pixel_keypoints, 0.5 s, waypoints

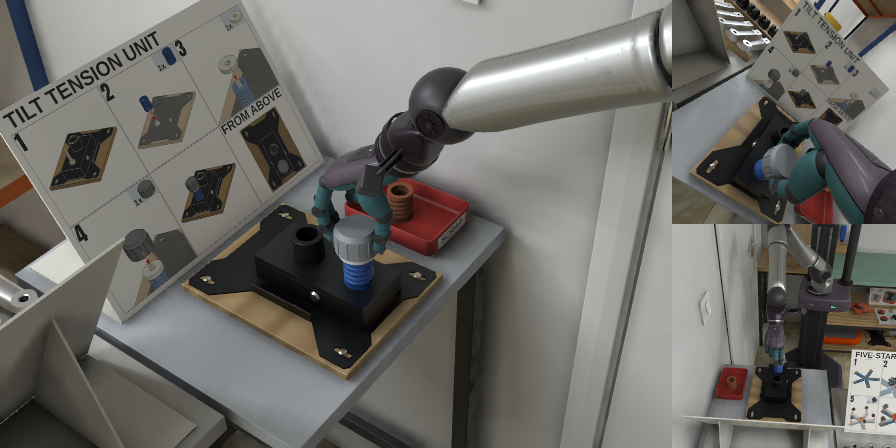R 23 14 1066, 7 77 63, -82 -32 48, 45, tips 13 16 124, 24 75 125, 5 76 125, -10 40 61, -21 39 55. Camera 819, -6 -77 -64

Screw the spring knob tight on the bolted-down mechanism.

R514393499522535496515496503t506543485i498478494m500477492r500501496l500501498
